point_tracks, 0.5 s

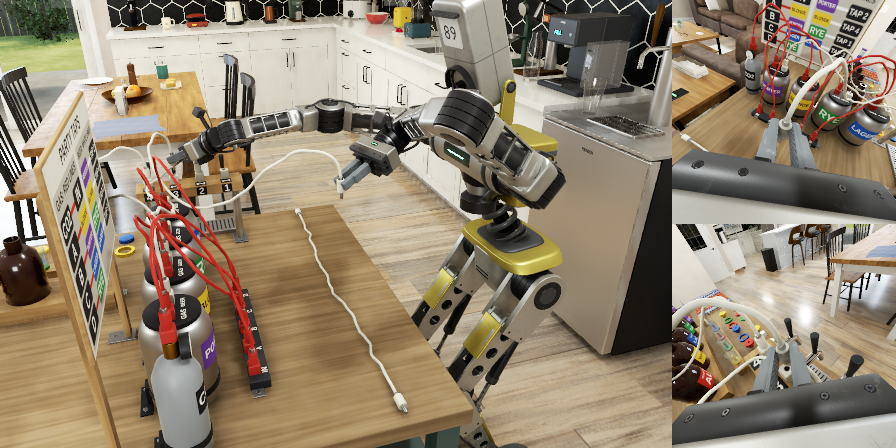R -448 -183 1499, -85 25 47, 33 -43 84, 16. L 16 -91 1166, -73 63 -27, -58 -36 73, 16. Base. Camera 1535, -2 -89 -45
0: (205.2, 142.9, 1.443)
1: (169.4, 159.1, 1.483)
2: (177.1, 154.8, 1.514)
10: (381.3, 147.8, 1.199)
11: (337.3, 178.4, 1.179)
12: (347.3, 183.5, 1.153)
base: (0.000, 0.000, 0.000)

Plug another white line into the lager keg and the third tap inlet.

0: (204.7, 153.0, 1.452)
1: (170.9, 167.9, 1.499)
2: (175.1, 165.5, 1.516)
10: (381.0, 147.9, 1.199)
11: (339.2, 179.6, 1.174)
12: (344.7, 182.3, 1.159)
